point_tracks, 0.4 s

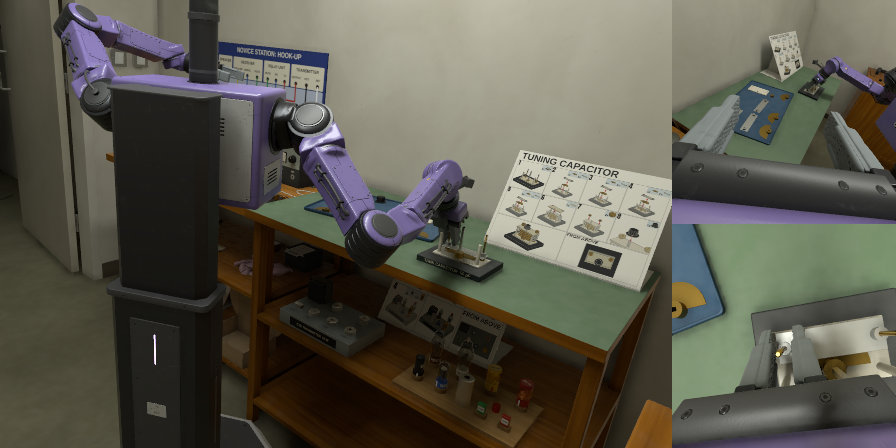R 305 37 1380, 24 72 65, 76 28 -59, 21. L -318 -457 1601, 93 33 -14, -24 30 -92, 94. Base. Camera 511, 9 -94 -32
0: (445.0, 203.3, 1.302)
1: (442.7, 234.6, 1.392)
2: (456.3, 239.1, 1.368)
10: (197.5, 63.9, 1.617)
11: (224.1, 75.9, 1.548)
12: (239.8, 74.6, 1.653)
base: (0.000, 0.000, 0.000)

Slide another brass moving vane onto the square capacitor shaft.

0: (446.9, 190.1, 1.292)
1: (444.5, 222.6, 1.382)
2: (458.2, 226.9, 1.358)
10: (197.4, 64.0, 1.617)
11: (224.0, 76.0, 1.548)
12: (239.8, 74.7, 1.653)
